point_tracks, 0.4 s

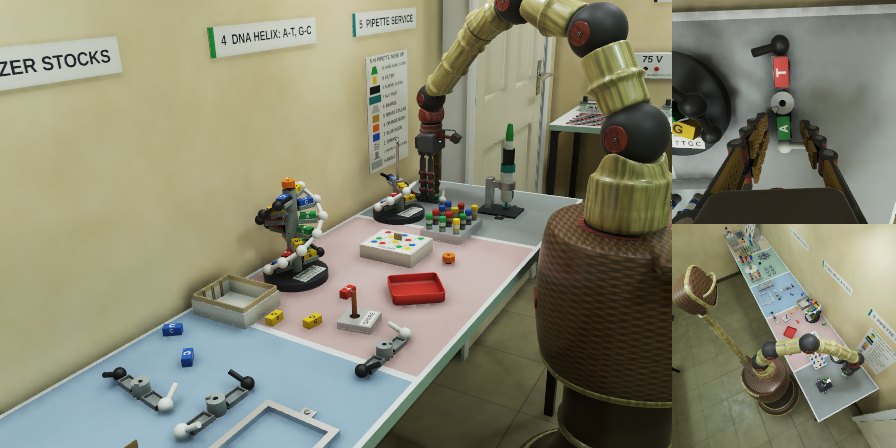R 292 -105 1830, 6 94 34, 56 -32 77, 43. Base. Camera 603, -5 -93 -35
0: (430.5, 150.0, 1.789)
1: (426.2, 191.5, 1.806)
2: (435.3, 185.8, 1.854)
base: (0.000, 0.000, 0.000)

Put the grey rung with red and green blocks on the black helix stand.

0: (420.7, 138.7, 1.795)
1: (416.1, 180.1, 1.812)
2: (425.5, 174.7, 1.861)
